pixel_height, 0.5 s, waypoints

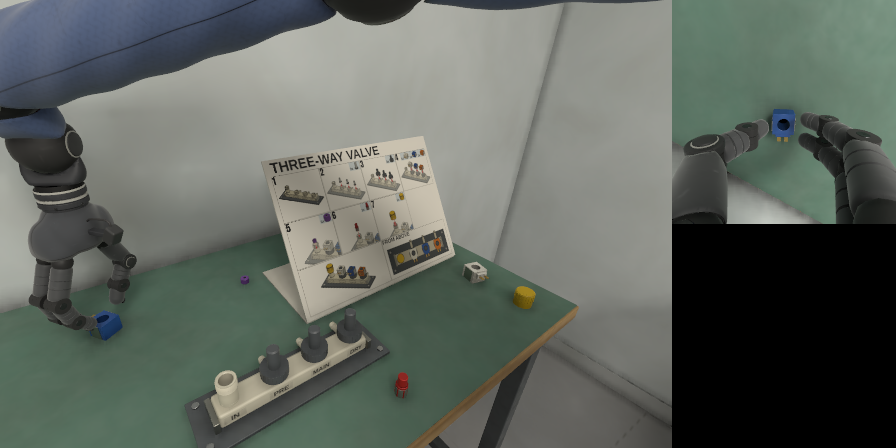R -384 379 440, -1 100 -3, -33 -3 -94, 40, tips 0 -32 177, 15 31 178, -15 31 178. Base. Camera 439, 1 45 89, 100 -2 0

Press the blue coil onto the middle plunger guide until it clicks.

R103315034500498500503t500498500i500502500m500501500 B500500500
